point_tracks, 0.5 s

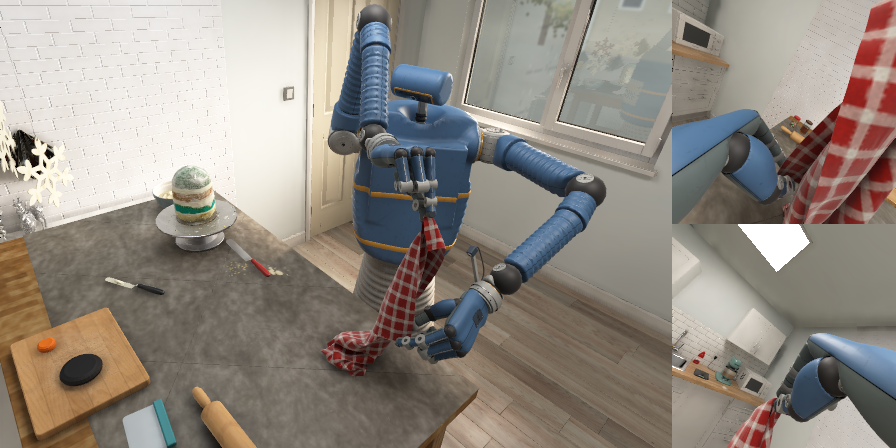R 213 -34 991, 18 93 -31, 22 -34 -91, 0, tips 26 59 199, 31 82 200, 11 72 101, -18 69 90. L 179 289 1095, -88 33 33, 14 -49 86, 5, tips 27 -52 198, 29 -97 200, 11 -70 120, -18 -65 106. Camera 960, 5 -86 -50
0: (413.6, 162.9, 1.028)
1: (424.1, 210.2, 1.000)
2: (427.6, 207.0, 0.982)
3: (0.026, 0.059, 0.199)
4: (0.031, 0.082, 0.200)
5: (0.011, 0.072, 0.101)
6: (-0.018, 0.069, 0.090)
10: (449.3, 323.0, 1.056)
11: (404.1, 331.3, 1.106)
12: (404.1, 338.4, 1.085)
13: (0.027, -0.052, 0.198)
14: (0.029, -0.097, 0.200)
15: (0.011, -0.070, 0.120)
16: (-0.018, -0.065, 0.106)

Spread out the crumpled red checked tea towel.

0: (413.7, 162.9, 1.028)
1: (424.3, 210.2, 1.000)
2: (427.8, 207.0, 0.982)
3: (0.029, 0.088, 0.189)
4: (0.035, 0.058, 0.190)
5: (0.011, 0.071, 0.102)
6: (-0.018, 0.068, 0.090)
10: (449.3, 323.0, 1.056)
11: (404.1, 332.0, 1.104)
12: (404.2, 337.6, 1.087)
13: (0.026, -0.062, 0.198)
14: (0.030, -0.085, 0.200)
15: (0.011, -0.070, 0.119)
